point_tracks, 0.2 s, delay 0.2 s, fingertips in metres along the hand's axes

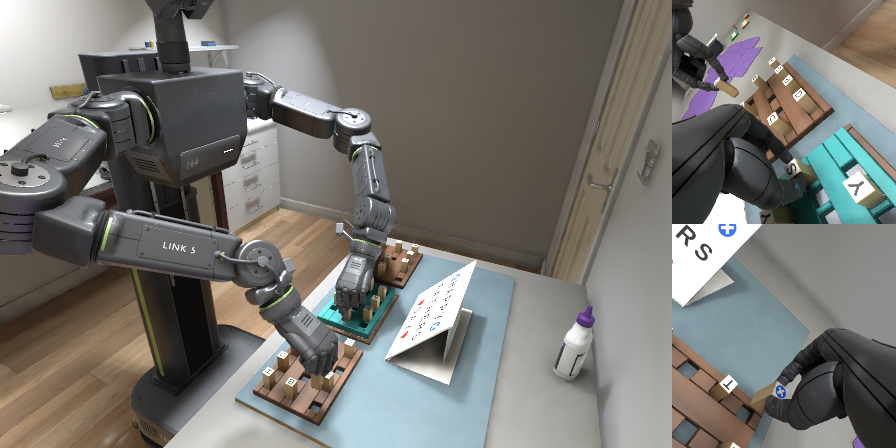R -30 231 620, -1 89 45, 90 21 -38, 3, tips 12 28 104, 14 51 105, 5 37 54, -8 34 48, -18 34 44. L 24 177 818, -1 89 45, 46 -40 80, 10, tips 13 -23 104, 13 -54 105, 6 -37 53, -9 -35 47, -18 -35 43. Base. Camera 588, 1 -89 -45
0: (315.3, 307.7, 0.566)
1: (309.6, 364.7, 0.624)
2: (322.6, 369.8, 0.615)
3 thumb: (0.012, 0.028, 0.104)
4 index: (0.014, 0.051, 0.105)
5 middle: (0.005, 0.037, 0.054)
6 ring: (-0.008, 0.034, 0.048)
7 little: (-0.018, 0.034, 0.044)
10: (347.7, 258.2, 0.763)
11: (349.2, 302.5, 0.830)
12: (343.1, 310.6, 0.806)
13 thumb: (0.013, -0.023, 0.104)
14 index: (0.013, -0.054, 0.105)
15 middle: (0.006, -0.037, 0.053)
16 ring: (-0.009, -0.035, 0.047)
17 little: (-0.018, -0.035, 0.043)
base: (0.000, 0.000, 0.000)

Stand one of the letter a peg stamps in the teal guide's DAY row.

0: (334.4, 278.0, 0.611)
1: (328.3, 333.9, 0.669)
2: (338.7, 337.6, 0.661)
3 thumb: (0.014, 0.038, 0.101)
4 index: (0.015, 0.041, 0.102)
5 middle: (0.005, 0.038, 0.052)
6 ring: (-0.008, 0.035, 0.047)
7 little: (-0.018, 0.035, 0.042)
10: (351.5, 240.1, 0.781)
11: (351.8, 282.9, 0.854)
12: (348.4, 294.4, 0.817)
13 thumb: (0.013, -0.015, 0.104)
14 index: (0.013, -0.063, 0.105)
15 middle: (0.006, -0.037, 0.062)
16 ring: (-0.009, -0.034, 0.054)
17 little: (-0.018, -0.034, 0.048)
